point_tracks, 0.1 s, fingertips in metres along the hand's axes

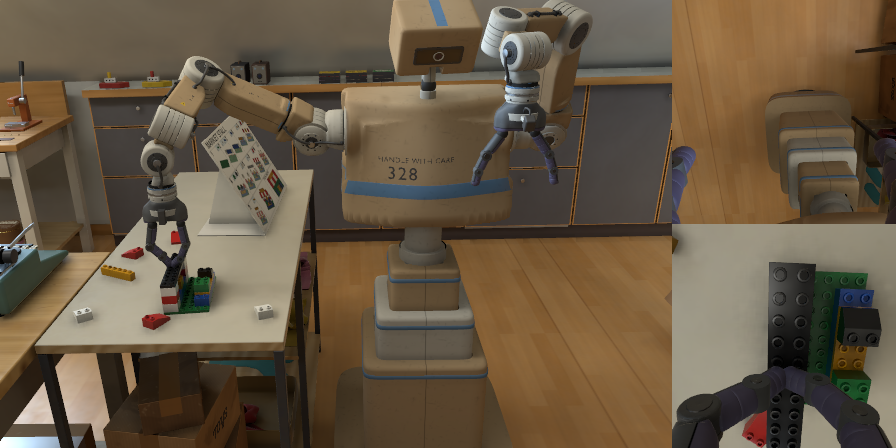R -362 82 1362, 2 93 37, 100 -5 7, 0, tips 0 -5 144, 0 4 146. L 343 -88 1186, 3 93 38, -100 2 4, 126, tips 0 75 146, 0 -74 147. Base. Camera 666, -3 -93 -38
0: (163.8, 209.3, 1.317)
1: (165.7, 260.7, 1.361)
2: (175.0, 260.2, 1.363)
3 thumb: (0.000, -0.005, 0.144)
4 index: (0.000, 0.004, 0.146)
10: (519.2, 115.0, 1.141)
11: (475.6, 177.8, 1.189)
12: (552.7, 176.4, 1.184)
13 thumb: (0.000, 0.075, 0.146)
14 index: (0.000, -0.074, 0.147)
base: (0.000, 0.000, 0.000)

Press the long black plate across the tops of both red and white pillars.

0: (163.3, 209.1, 1.317)
1: (166.1, 260.4, 1.361)
2: (175.3, 259.8, 1.363)
3 thumb: (0.000, 0.017, 0.132)
4 index: (0.000, -0.028, 0.124)
10: (518.5, 114.7, 1.140)
11: (474.9, 177.7, 1.188)
12: (552.0, 176.1, 1.183)
